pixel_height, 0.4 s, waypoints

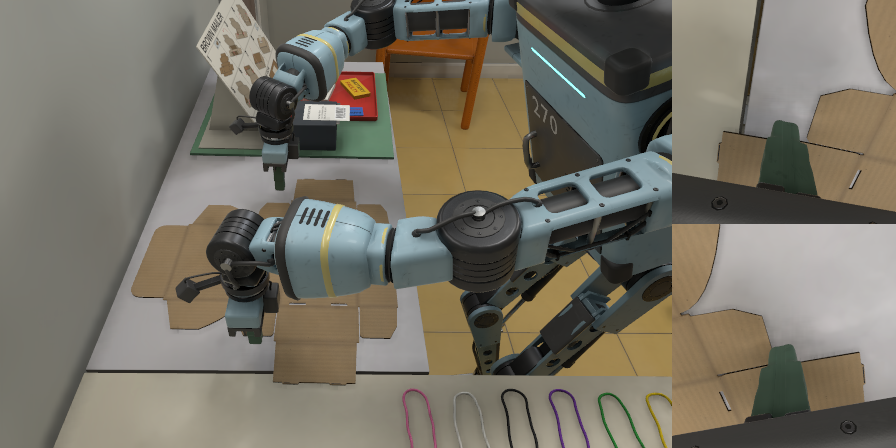R -118 688 884, -1 100 0, 3 0 100, 0. L -125 689 486, 0 100 -1, 1 1 100, 0. Base. Camera 733, 1 67 74, 100 -1 0

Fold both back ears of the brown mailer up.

R278193016500499500500 L255337017500499500500 B500500500
